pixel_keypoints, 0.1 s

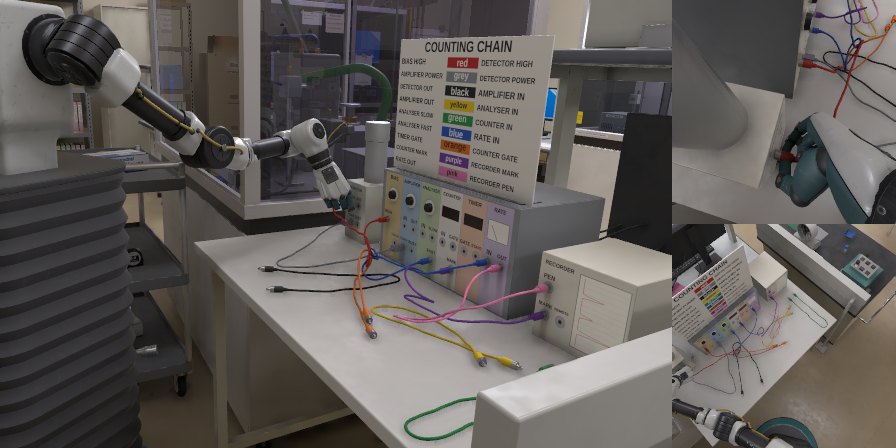R 30 -48 1554, 24 63 74, 37 64 -67, 1, tips 14 36 106, 18 58 109, 7 45 63, -10 43 56, -22 42 51. Base. Camera 1266, 3 -96 -27

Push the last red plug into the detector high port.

R500426502511469500513473503t506520487i505479486m500500500r500500500l500500500 B500500500
